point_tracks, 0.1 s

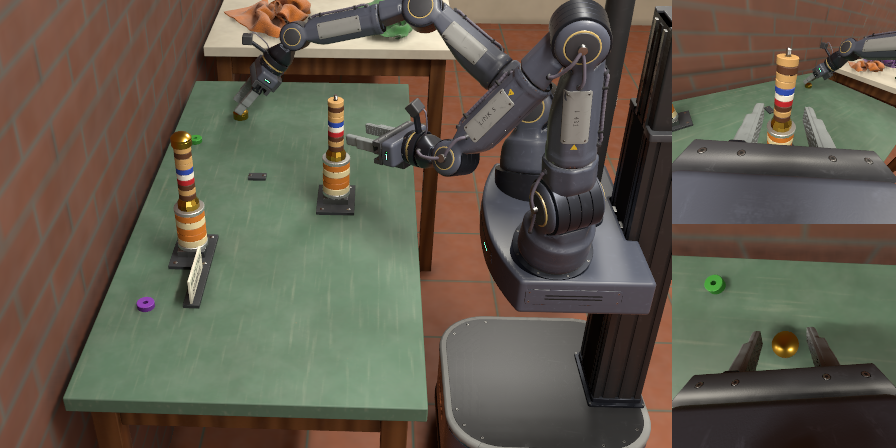R -240 -301 2171, -65 68 35, -13 -55 82, 57. L 52 -177 1725, -75 -25 62, 66 -42 62, 50. Base. Camera 1760, 0 -83 -56
0: (268.5, 66.6, 2.129)
1: (239.3, 109.1, 2.139)
2: (238.1, 95.7, 2.203)
10: (409.5, 145.3, 1.650)
11: (372.1, 127.3, 1.746)
12: (349.7, 140.0, 1.703)
base: (0.000, 0.000, 0.000)

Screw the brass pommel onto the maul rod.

0: (269.1, 72.8, 2.139)
1: (239.9, 115.1, 2.149)
2: (238.7, 101.5, 2.212)
10: (409.6, 145.3, 1.650)
11: (372.2, 127.3, 1.746)
12: (349.7, 140.0, 1.703)
